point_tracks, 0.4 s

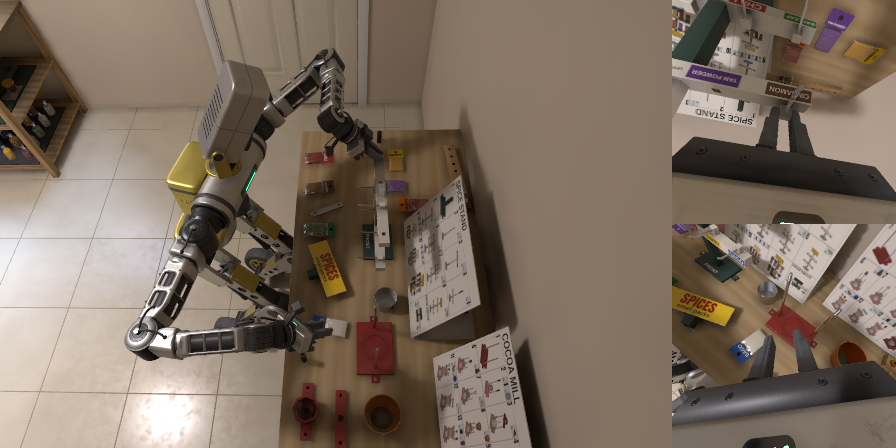R -32 272 1237, 70 6 72, 66 35 -67, 26. L 131 -211 1450, 70 39 60, 1 -84 54, 15. Base. Camera 1402, -4 -54 -84
0: (287.3, 332.4, 1.151)
1: (317.0, 323.0, 1.252)
2: (328.3, 331.8, 1.222)
10: (351.2, 134.3, 1.378)
11: (377.5, 149.9, 1.459)
12: (378.0, 158.5, 1.440)
base: (0.000, 0.000, 0.000)

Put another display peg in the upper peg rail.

0: (287.3, 332.5, 1.151)
1: (317.0, 323.1, 1.252)
2: (328.3, 331.9, 1.222)
10: (351.4, 135.0, 1.380)
11: (377.5, 149.2, 1.464)
12: (378.2, 160.5, 1.439)
